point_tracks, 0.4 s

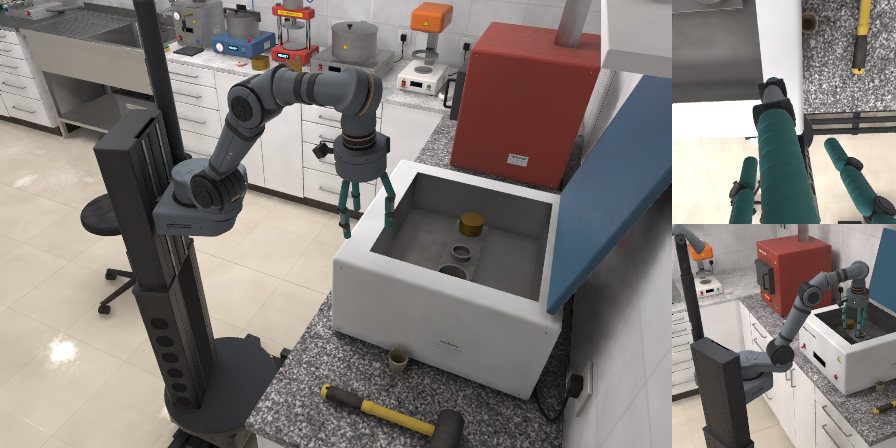R 60 -7 1010, 8 74 67, 26 63 -73, 89. Base. Camera 978, 2 -79 -61
0: (360.5, 174.5, 0.930)
1: (355.8, 204.3, 1.050)
2: (371.0, 236.0, 0.970)
base: (0.000, 0.000, 0.000)

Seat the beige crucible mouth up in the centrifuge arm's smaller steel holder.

0: (364.6, 222.2, 0.899)
1: (361.0, 249.0, 1.012)
2: (381.4, 274.8, 0.956)
